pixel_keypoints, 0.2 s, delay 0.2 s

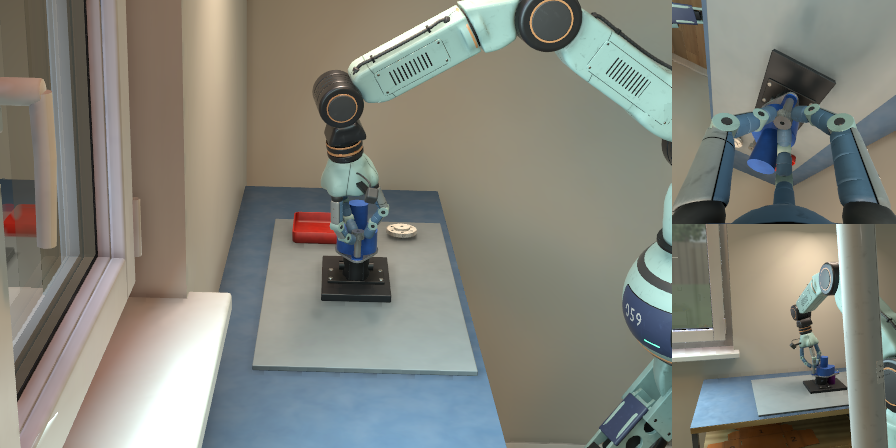R 36 13 1906, 13 84 53, -99 5 16, 19, tips 0 -18 146, 16 9 146, -14 9 146. Base. Camera 781, 3 -94 -34

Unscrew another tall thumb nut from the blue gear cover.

R527421497525506504516512494t500506498i494496498m506496497 B500500500
